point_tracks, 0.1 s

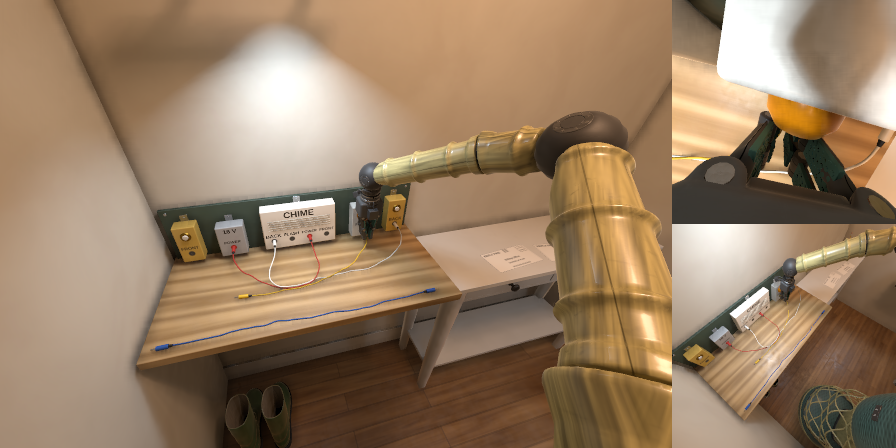R 110 29 975, -2 77 64, 97 -14 20, 11. Camera 637, 0 -83 -56
0: (368.1, 204.3, 0.898)
1: (360.9, 231.4, 0.972)
2: (368.9, 230.1, 0.978)

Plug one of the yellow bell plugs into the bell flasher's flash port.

0: (367.6, 203.1, 0.904)
1: (361.7, 229.6, 0.980)
2: (366.8, 228.8, 0.984)
